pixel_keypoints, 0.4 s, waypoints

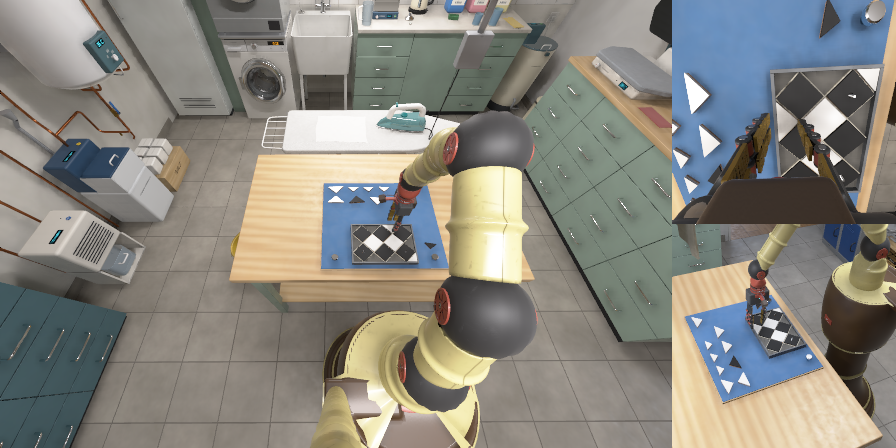R 247 -5 998, -1 51 86, 0 86 -51, 44. Base. Camera 1809, 0 -51 -86

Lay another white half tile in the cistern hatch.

R571430587563446580564466576 B500500500
